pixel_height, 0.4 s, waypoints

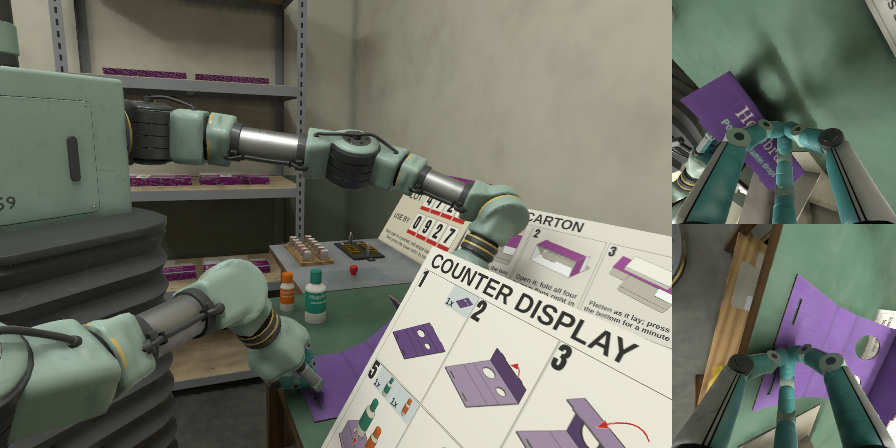R -34 398 607, 39 81 45, 87 -48 11, 0, tips 0 -2 144, 8 6 146, -6 8 145. L 177 341 687, -47 87 -16, 82 50 28, 0, tips 0 8 146, 7 -3 145, -7 -3 145. Base. Camera 413, 1 22 98, 100 -3 0

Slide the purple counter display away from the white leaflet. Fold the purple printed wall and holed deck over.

R306383012500500501500t500505497i493494495m505492497 L417317098504500490500t500496499i494503497m506502497 B500500500
